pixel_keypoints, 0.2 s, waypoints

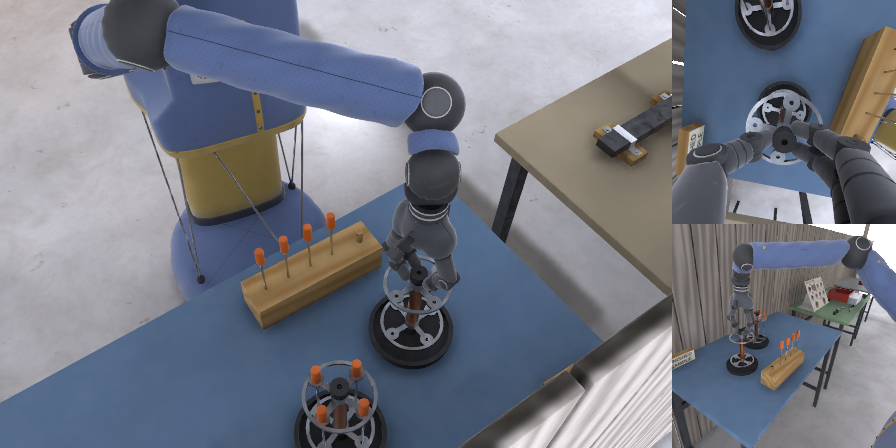R 142 83 1180, 2 59 81, -69 -58 44, 21, tips 0 -25 176, 15 18 178, -15 21 178. Base. Camera 1214, -1 -60 -80

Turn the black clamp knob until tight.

R586512500583582501579563498t500504499i500495498m500493498 B500500500
